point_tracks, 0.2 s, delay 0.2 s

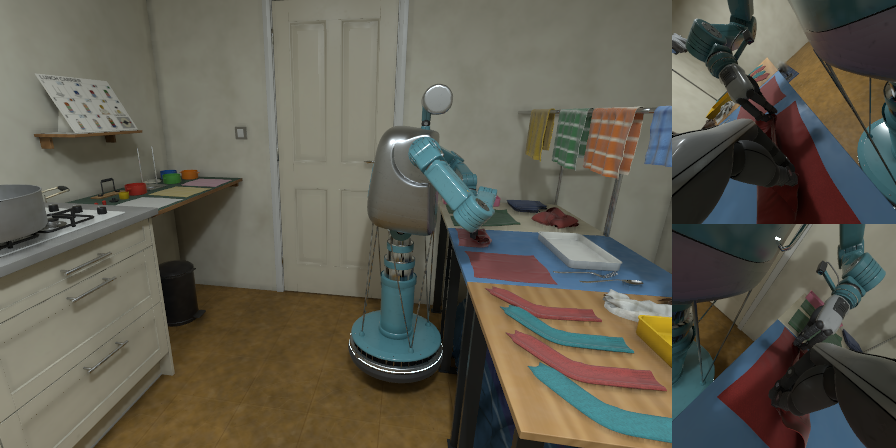R 591 48 1571, 0 96 29, 22 -28 93, 0, tips 14 42 124, 23 44 124, 4 51 126. L 618 9 1718, 0 96 29, 4 -29 96, 0, tips 13 -39 126, 17 -51 126, 4 -49 126. Base. Camera 1322, 0 -96 -29
0: (475.6, 207.2, 1.537)
1: (472.9, 235.0, 1.562)
2: (472.3, 233.6, 1.580)
3: (0.014, 0.042, 0.124)
4: (0.023, 0.044, 0.124)
5: (0.004, 0.051, 0.126)
10: (469.4, 199.9, 1.683)
11: (465.9, 224.2, 1.728)
12: (467.2, 225.4, 1.708)
13: (0.013, -0.039, 0.126)
14: (0.017, -0.051, 0.126)
15: (0.004, -0.049, 0.126)
base: (0.000, 0.000, 0.000)

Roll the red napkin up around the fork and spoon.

0: (477.8, 203.1, 1.530)
1: (475.2, 231.2, 1.555)
2: (474.5, 229.8, 1.574)
3: (0.017, 0.061, 0.117)
4: (0.019, 0.036, 0.120)
5: (0.005, 0.043, 0.122)
10: (471.4, 196.1, 1.677)
11: (467.9, 220.6, 1.721)
12: (469.2, 221.8, 1.702)
13: (0.017, -0.065, 0.116)
14: (0.020, -0.034, 0.119)
15: (0.005, -0.042, 0.122)
